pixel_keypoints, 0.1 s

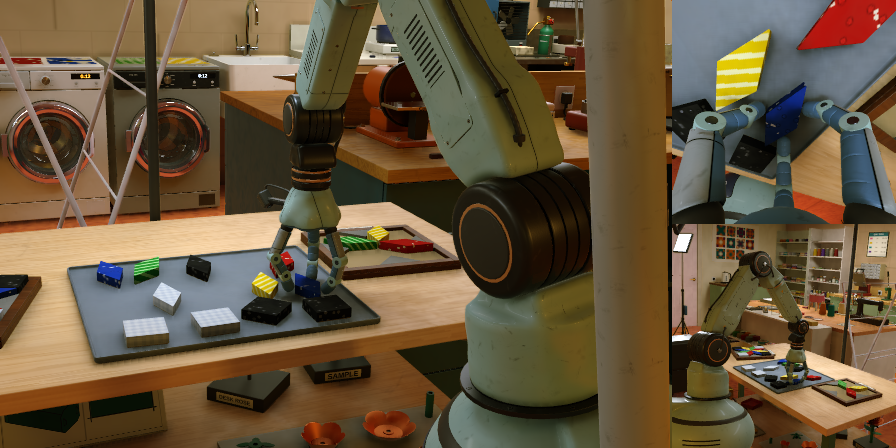R -42 87 1239, -3 96 28, 91 -9 41, 49, tips 0 -33 147, 28 16 147, -29 16 147. Base. Camera 1314, 4 -96 -29

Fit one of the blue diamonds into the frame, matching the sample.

R474471500459584504486580496t500513500i488494500m511494500 B500500500
